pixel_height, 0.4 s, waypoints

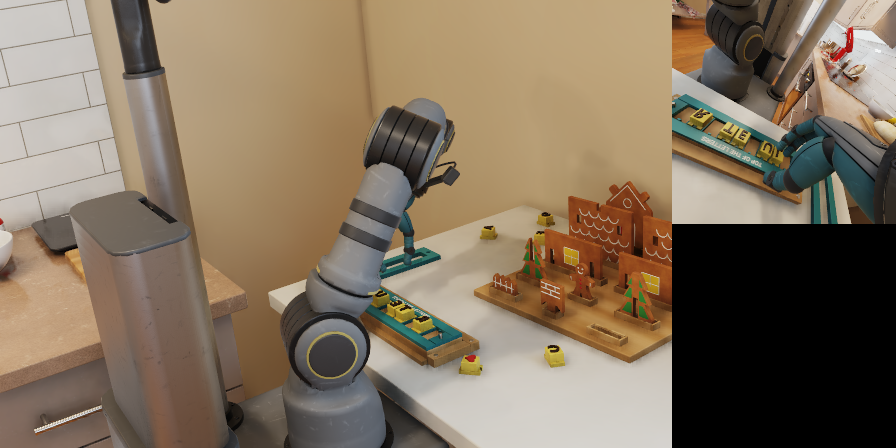R 30 536 1243, 8 98 -19, -95 2 -30, 31, tips 12 17 105, 18 61 105, 3 61 105. Base. Camera 618, -4 35 94, 99 12 0

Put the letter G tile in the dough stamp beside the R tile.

R436236090518574493499t500500500i500500500m500500500
